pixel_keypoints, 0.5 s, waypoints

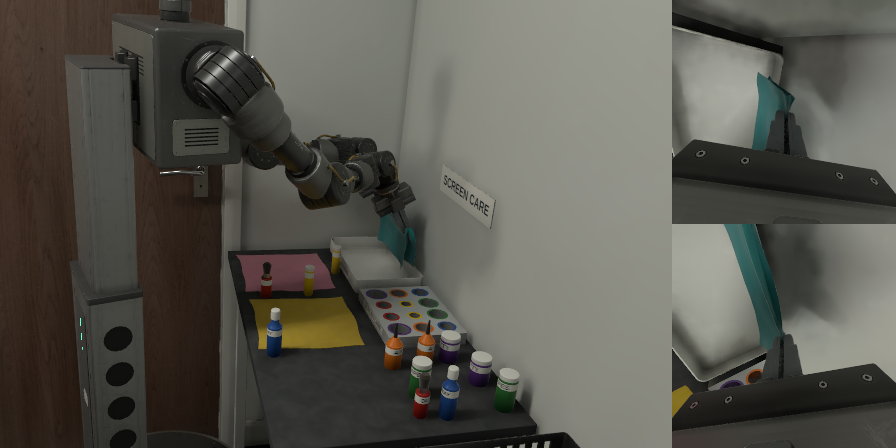R 195 11 1833, 39 82 42, 89 -45 6, 3. L 154 -48 1988, 39 82 43, 89 -45 6, 3. Base. Camera 797, 7 -94 -34

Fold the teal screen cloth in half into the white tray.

R551468506564522506568518506 L534442506550489506545492506 B500500500
